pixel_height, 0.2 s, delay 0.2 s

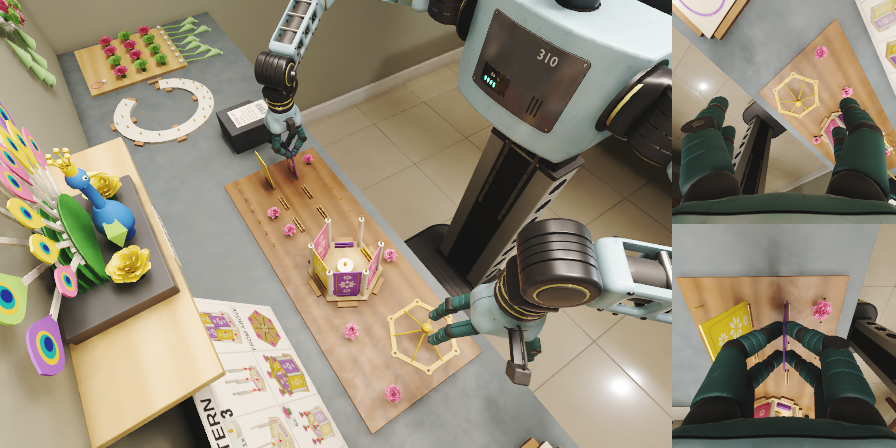R -126 678 689, 0 100 0, 85 0 53, 0, tips 18 -6 131, 19 7 131, -19 7 131, -19 -6 130. L 211 539 168, 0 100 0, -98 0 18, 112, tips 19 66 131, 19 -66 131, -19 -66 131, -19 66 131. Base. Camera 789, 0 83 56, 100 0 0

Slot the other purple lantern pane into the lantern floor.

R286144124t500511495i500483492m500486493r500514493 L480333250
